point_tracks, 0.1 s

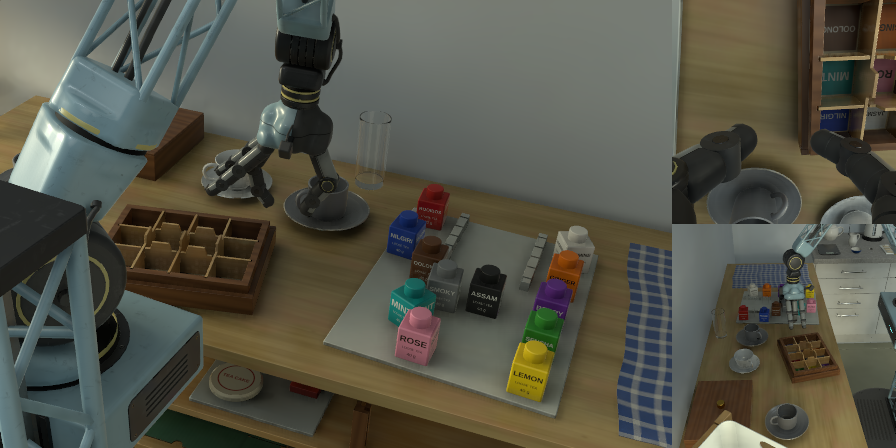R -79 -41 1395, -13 84 53, -97 -22 9, 43, tips 0 -34 176, 30 119 162, 0 32 178, -30 123 159. Base. Camera 849, 7 -85 -53
0: (294.5, 133.0, 1.331)
1: (305.1, 202.3, 1.392)
2: (268.1, 194.1, 1.398)
3: (0.000, -0.034, 0.176)
4: (0.030, 0.119, 0.162)
5: (0.000, 0.032, 0.178)
6: (-0.030, 0.123, 0.159)
base: (0.000, 0.000, 0.000)

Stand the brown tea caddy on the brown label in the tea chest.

0: (336.4, 135.5, 1.334)
1: (347.0, 204.9, 1.393)
2: (309.9, 196.9, 1.402)
4: (0.030, 0.122, 0.159)
5: (0.000, 0.033, 0.178)
6: (-0.030, 0.125, 0.157)
